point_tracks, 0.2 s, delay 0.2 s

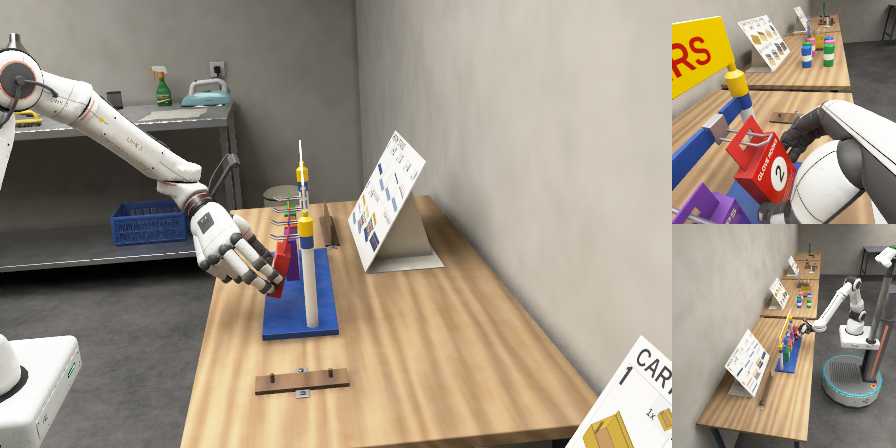R -130 100 1365, 70 67 26, 7 30 -95, 71, tips 22 16 177, 34 107 178, 9 108 178, -14 61 79, -31 60 72. Base. Camera 616, -5 -95 -31
0: (227.1, 233.2, 1.335)
1: (271.4, 264.6, 1.409)
2: (270.3, 281.1, 1.322)
3: (0.022, 0.016, 0.177)
4: (0.034, 0.107, 0.178)
5: (0.009, 0.108, 0.178)
6: (-0.014, 0.061, 0.079)
7: (-0.031, 0.060, 0.072)
base: (0.000, 0.000, 0.000)

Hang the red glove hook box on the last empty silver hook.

0: (229.2, 234.1, 1.335)
1: (273.4, 266.6, 1.402)
2: (272.6, 280.5, 1.330)
3: (0.022, 0.027, 0.176)
4: (0.033, 0.102, 0.178)
5: (0.009, 0.102, 0.177)
6: (-0.014, 0.062, 0.079)
7: (-0.030, 0.059, 0.073)
